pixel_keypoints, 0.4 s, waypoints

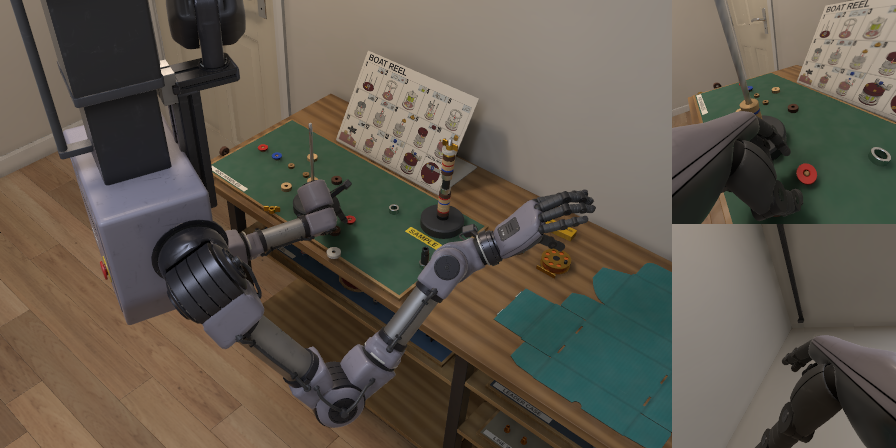R 421 -2 1325, 98 7 17, 17 -74 -65, 96, tips 15 -12 123, 26 105 124, 5 106 125, -16 106 122, -40 102 103. L 9 -30 2022, 48 54 69, 43 55 -72, 28, tips 15 -17 124, 23 -77 125, 5 -44 74, -11 -40 66, -27 -38 59. Base. Camera 1369, -1 -75 -66

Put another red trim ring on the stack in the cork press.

R669489500i500500500r500500500 L488446511513491509505474512t500500500i499500500m500500500r500500500l500500500
